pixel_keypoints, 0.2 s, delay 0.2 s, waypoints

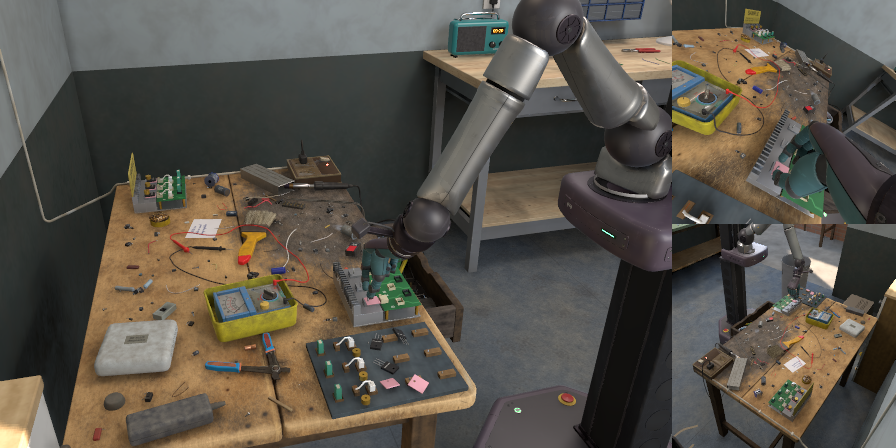R 64 126 1159, -20 89 40, -27 -44 85, 4, tips 15 33 124, 15 61 126, 7 43 74, -10 40 66, -21 39 60. Base. Camera 714, -1 -89 -46

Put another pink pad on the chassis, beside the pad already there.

R548506461536599452530593445t500500500i501500500m500500500r500500500l499500499 B501500500
